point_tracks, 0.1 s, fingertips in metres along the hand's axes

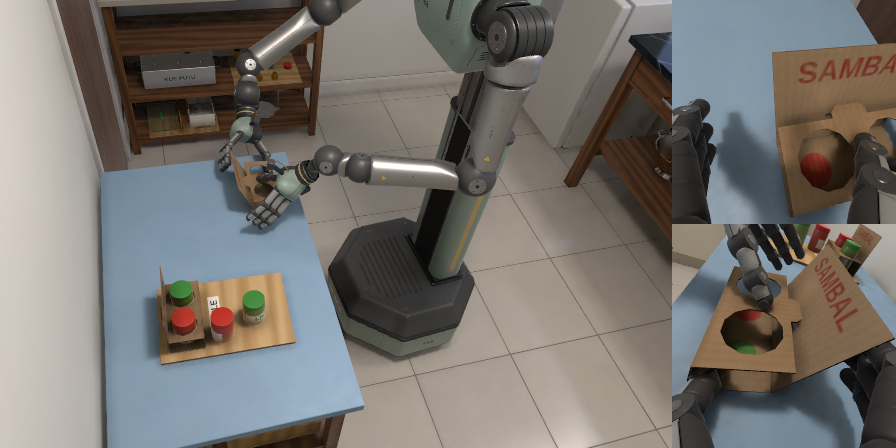R -252 -159 1656, 4 96 -28, -85 -11 -51, 106, tips 0 -62 145, 23 63 146, 0 62 146, -23 62 146. L -203 -67 1558, -80 39 47, -1 -78 62, 126, tips 0 76 145, 23 -74 147, 0 -74 147, -23 -74 147. Base. Camera 2007, 9 -65 -75
0: (245.7, 127.6, 1.689)
1: (265.9, 170.1, 1.688)
2: (224.4, 162.8, 1.623)
3 thumb: (0.000, -0.062, 0.145)
4 index: (0.023, 0.063, 0.146)
5 middle: (0.000, 0.062, 0.146)
6 ring: (-0.023, 0.062, 0.146)
10: (293.0, 178.8, 1.502)
11: (260.3, 177.6, 1.603)
12: (256.6, 219.3, 1.512)
13 thumb: (0.000, 0.076, 0.145)
14 index: (0.023, -0.074, 0.147)
15 middle: (0.000, -0.074, 0.147)
16 ring: (-0.023, -0.074, 0.147)
base: (0.000, 0.000, 0.000)

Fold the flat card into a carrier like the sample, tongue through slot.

0: (246.9, 129.4, 1.694)
1: (267.1, 172.5, 1.697)
2: (224.4, 164.1, 1.627)
3 thumb: (0.000, -0.068, 0.144)
4 index: (0.023, 0.062, 0.147)
5 middle: (0.000, 0.062, 0.147)
6 ring: (-0.023, 0.062, 0.147)
10: (294.1, 179.5, 1.508)
11: (261.6, 179.3, 1.610)
12: (258.0, 220.1, 1.517)
13 thumb: (0.000, 0.074, 0.145)
